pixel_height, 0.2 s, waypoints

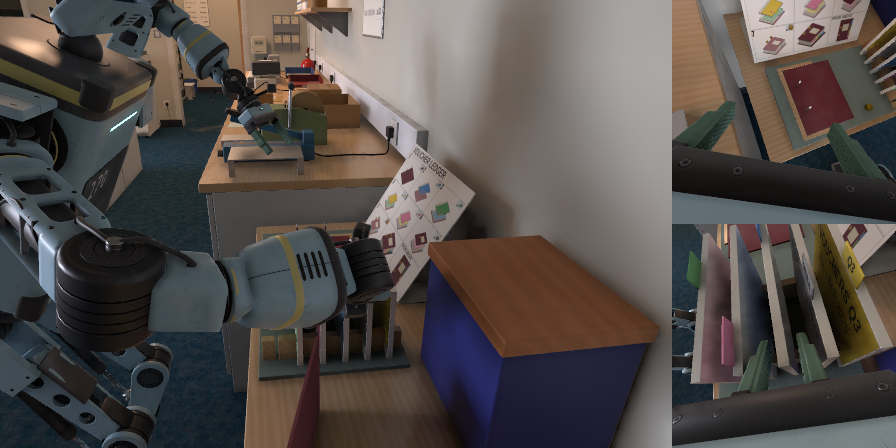R 20 456 683, -10 70 71, 99 0 14, 30. L -162 326 1274, 60 76 -25, -38 0 -92, 110. Base. Camera 591, 0 41 91, 100 -1 0

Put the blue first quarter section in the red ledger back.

R344298136500500500470 L278144265
